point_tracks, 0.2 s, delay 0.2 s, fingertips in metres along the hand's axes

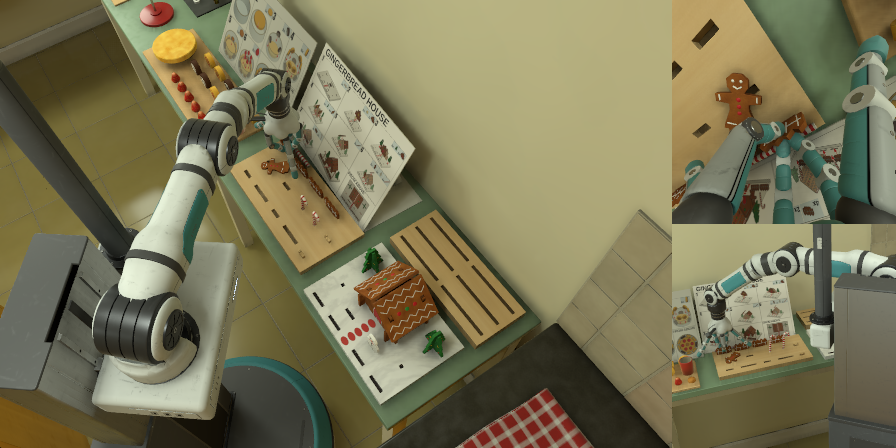R -141 -223 1673, 6 50 86, 84 -49 23, 5, tips 0 -12 146, 108 -35 134, 7 7 147, -7 7 147, -110 -35 132. Base. Camera 1370, -6 -50 -86
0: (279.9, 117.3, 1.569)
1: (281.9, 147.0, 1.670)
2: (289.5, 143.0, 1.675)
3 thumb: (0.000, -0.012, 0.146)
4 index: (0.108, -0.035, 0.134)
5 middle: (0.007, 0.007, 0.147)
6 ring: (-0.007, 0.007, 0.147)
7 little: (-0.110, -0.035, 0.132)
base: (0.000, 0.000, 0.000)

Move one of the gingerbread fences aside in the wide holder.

0: (279.5, 115.0, 1.560)
1: (282.3, 144.6, 1.661)
2: (288.4, 141.4, 1.666)
3 thumb: (0.000, 0.000, 0.139)
4 index: (0.102, -0.033, 0.139)
5 middle: (0.000, -0.001, 0.140)
6 ring: (0.001, -0.001, 0.140)
7 little: (-0.101, -0.032, 0.140)
